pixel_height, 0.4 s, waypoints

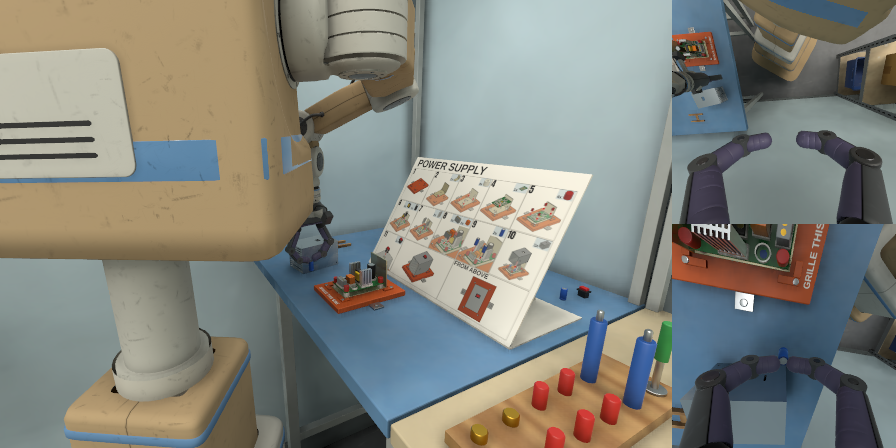R -68 310 780, 0 100 0, -83 0 -56, 6, tips 0 -12 130, 0 10 130. L -360 -77 707, 0 100 0, -91 0 -41, 25, tips 0 21 130, 0 -20 130. Base. Camera 350, -1 27 96, 100 3 0

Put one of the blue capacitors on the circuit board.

R319254066500569500494t500505497i500492496 L142087427500500500501t500501500i500500500 B500500501
